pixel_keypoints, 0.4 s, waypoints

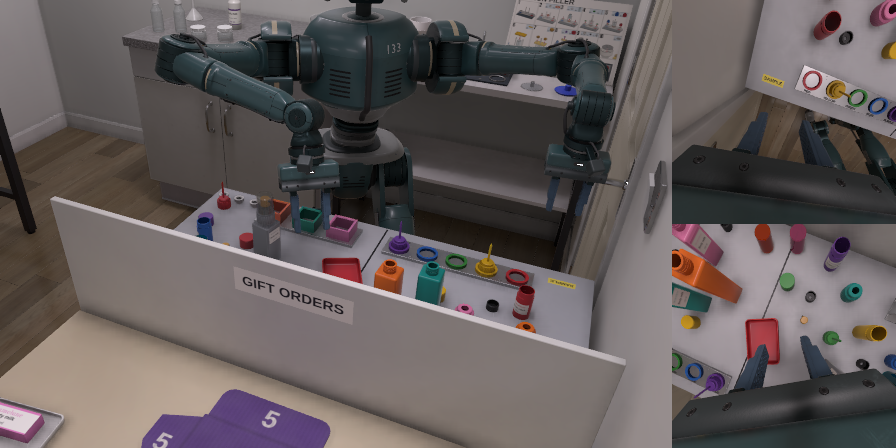R -47 1 1164, 5 97 25, -97 11 -20, 46. L 457 -35 1197, -3 83 55, -96 -18 21, 45. Base. Camera 795, 3 -83 -56

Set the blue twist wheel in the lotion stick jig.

R395399507414488510381488519 L741392500 B500500500
